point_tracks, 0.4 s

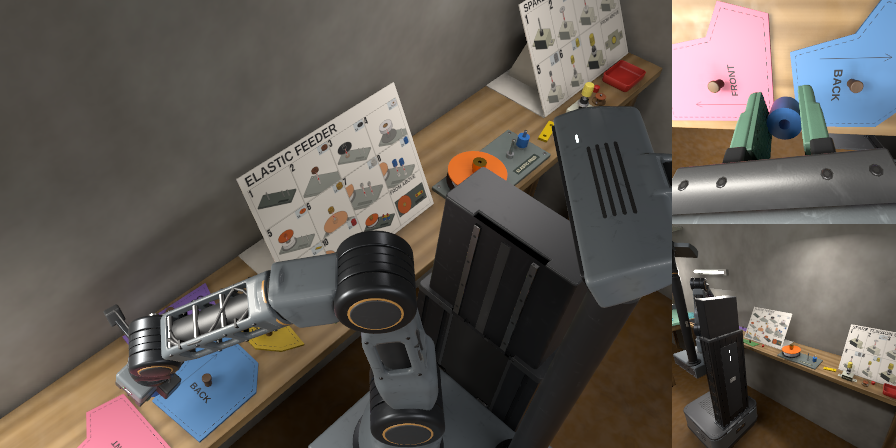R -305 258 1065, -28 47 84, 59 -61 53, 27. Base. Camera 1906, 0 -66 -75
0: (151.5, 359.5, 0.964)
1: (137.5, 391.6, 1.052)
2: (158.7, 370.4, 1.077)
base: (0.000, 0.000, 0.000)

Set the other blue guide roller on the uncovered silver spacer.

0: (161.9, 362.2, 0.975)
1: (153.6, 387.7, 1.071)
2: (162.4, 378.7, 1.081)
